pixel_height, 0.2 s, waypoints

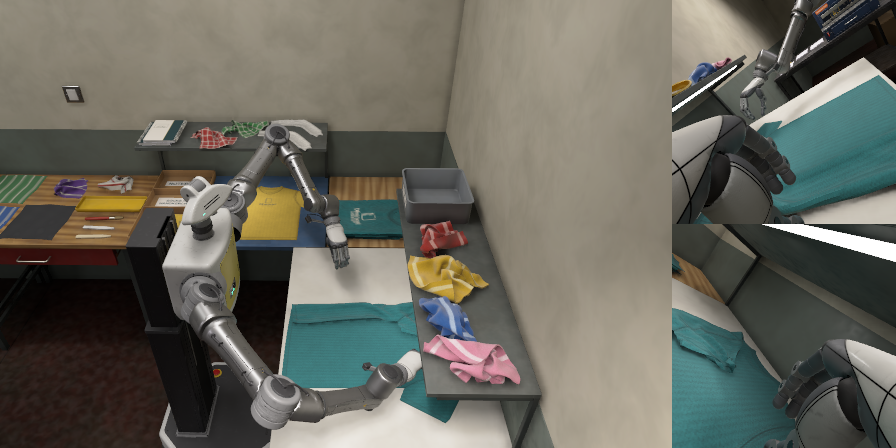R 258 1383 1040, 30 91 29, 65 -42 63, 30, tips 15 28 134, 25 74 135, 6 74 135, -11 74 131. L 5 1334 1505, 9 97 -25, -32 26 91, 30, tips 15 -27 134, 25 -74 135, 7 -74 135, -11 -74 132. Base. Camera 1485, 0 61 80, 100 0 0

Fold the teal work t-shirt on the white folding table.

R415370100500501501500t500500500i500501500 L335265150501502500499t500500500m499499500 B500500500
